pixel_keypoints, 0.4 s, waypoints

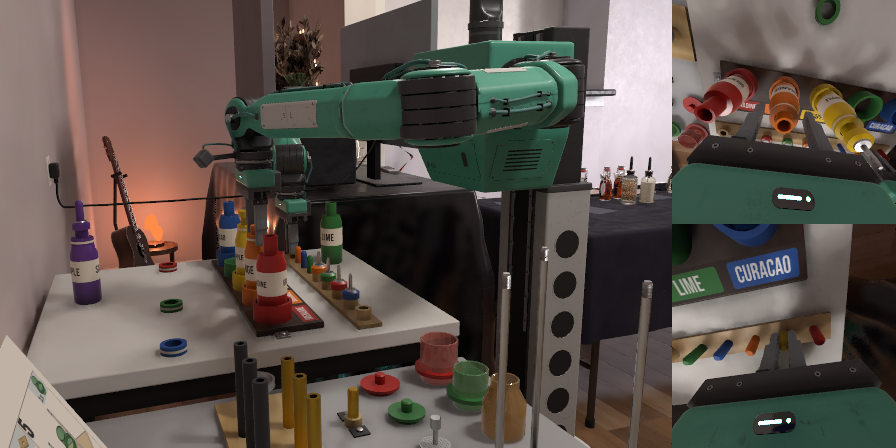R -103 57 1426, 2 98 20, -34 -18 92, 13. L -142 20 1086, 2 98 20, -34 -18 92, 58. Base. Camera 368, -1 -98 -20

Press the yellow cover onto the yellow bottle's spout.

R451430481453508486451505478 L410379475408477476418488474 B500500500
